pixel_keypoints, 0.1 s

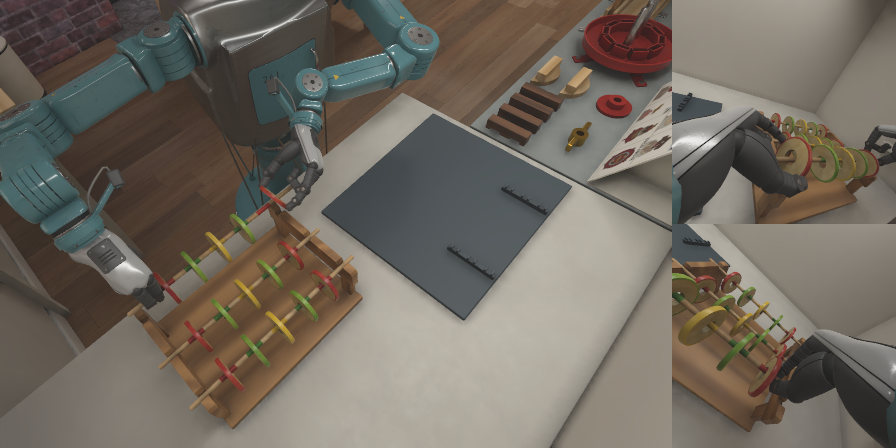R -293 112 666, 7 55 83, 71 56 -43, 0, tips 16 36 125, 17 54 126, 6 45 67. L -106 -57 759, -62 78 -2, -71 -56 43, 40, tips 15 -9 124, 15 -84 125, 7 -44 67. Base. Camera 742, -7 -56 -83

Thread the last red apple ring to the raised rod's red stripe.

R271563496307607498315623495t500507498i501494498m500500500 L469390481423459486439478494t501495500i500505500m500500500 B500500500
